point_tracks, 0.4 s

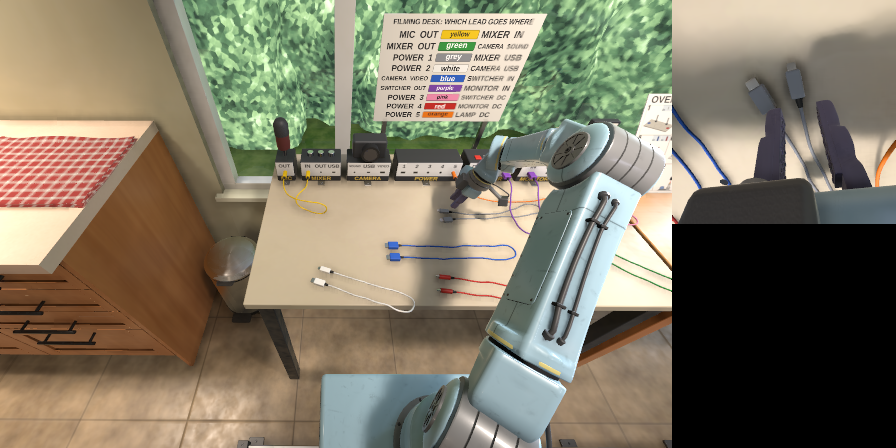R 353 -62 870, -32 57 75, 21 -74 64, 25. Base. Head 0 49. Camera 1469, 0 -66 -75
0: (482.7, 174.0, 0.779)
1: (454.6, 207.4, 0.856)
2: (453.8, 197.1, 0.884)
base: (0.000, 0.000, 0.000)
head: (0.001, 0.852)

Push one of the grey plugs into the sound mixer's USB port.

0: (478.6, 176.8, 0.790)
1: (451.4, 209.9, 0.865)
2: (450.3, 199.5, 0.894)
head: (-0.001, 0.851)
